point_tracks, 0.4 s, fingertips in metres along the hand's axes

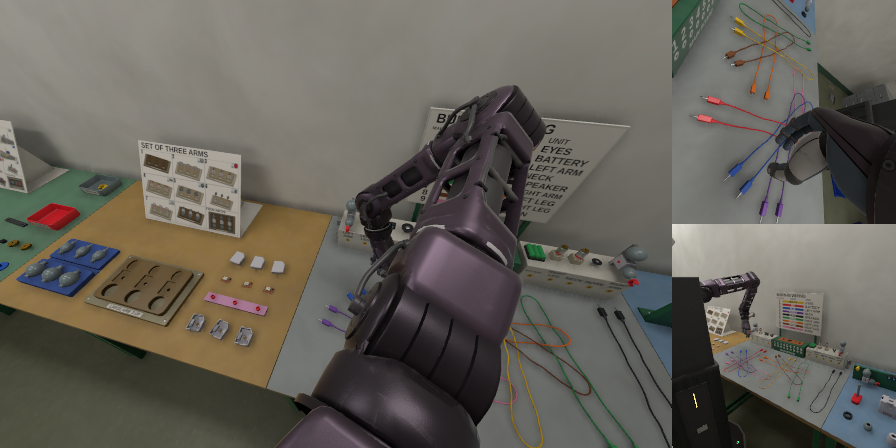R 115 116 659, -25 63 74, 70 64 -32, 26, tips 12 20 104, 20 58 105, 5 58 105, -8 33 56, -18 33 50. Base. Head -60 46. Camera 710, 0 -69 -72
0: (398.2, 240.5, 0.571)
1: (372.2, 260.8, 0.667)
2: (385.2, 272.8, 0.652)
3 thumb: (0.012, 0.020, 0.104)
4 index: (0.020, 0.058, 0.105)
5 middle: (0.005, 0.058, 0.105)
6 ring: (-0.008, 0.033, 0.056)
7 little: (-0.018, 0.033, 0.050)
base: (0.000, 0.000, 0.000)
head: (-1.046, 0.804)

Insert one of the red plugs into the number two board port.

0: (406.1, 242.6, 0.633)
1: (388.6, 264.0, 0.730)
2: (404.3, 268.7, 0.721)
4 index: (0.020, 0.059, 0.105)
head: (-1.044, 0.805)
